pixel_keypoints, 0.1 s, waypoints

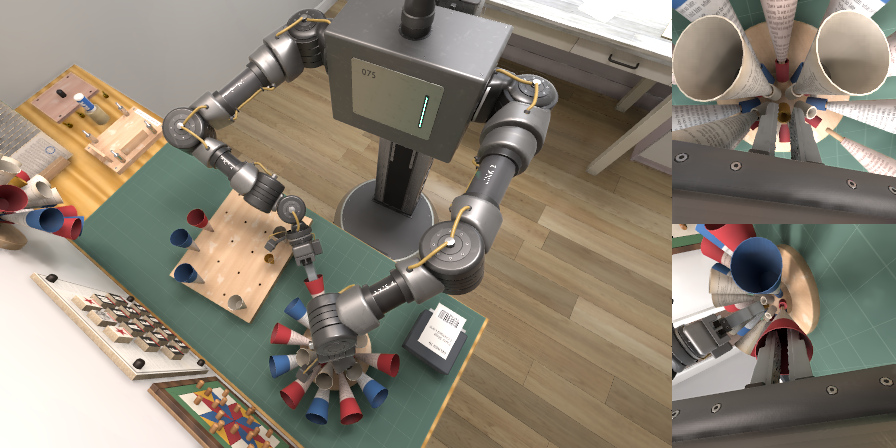R -55 160 822, 29 95 13, -8 -12 99, 10. L -6 314 784, -1 44 90, -51 -77 38, 15. Base. Camera 925, -7 -40 -91

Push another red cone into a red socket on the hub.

R465526500478592496478586506 L497677500494677498499692502
